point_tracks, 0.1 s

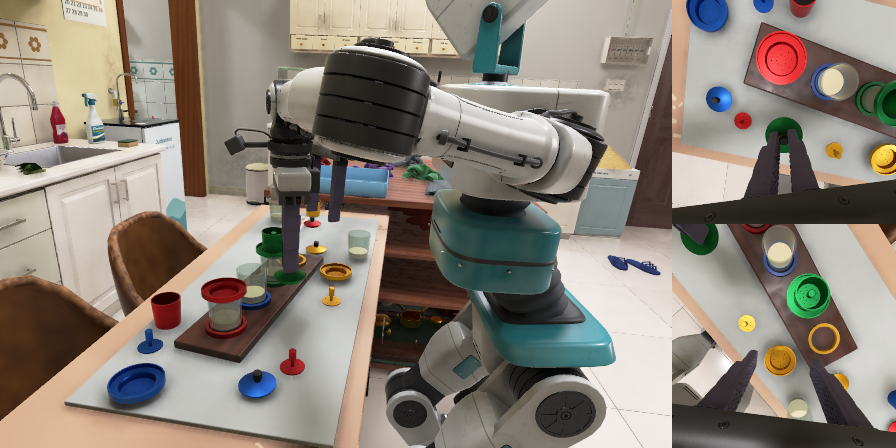R -28 -29 902, -9 95 29, -57 -29 77, 74. L -77 64 706, -4 95 32, -20 -32 93, 12. Base. Camera 439, 4 -95 -32
0: (326.4, 153.6, 0.867)
1: (334.3, 215.6, 0.866)
2: (310.2, 204.1, 0.938)
10: (289.5, 191.7, 0.668)
11: (288.3, 257.4, 0.721)
12: (290.2, 265.1, 0.691)
base: (0.000, 0.000, 0.000)

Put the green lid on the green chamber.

0: (337.9, 151.4, 0.905)
1: (346.6, 210.6, 0.905)
2: (325.2, 199.7, 0.981)
10: (284.0, 173.8, 0.707)
11: (283.1, 237.5, 0.759)
12: (284.6, 243.4, 0.732)
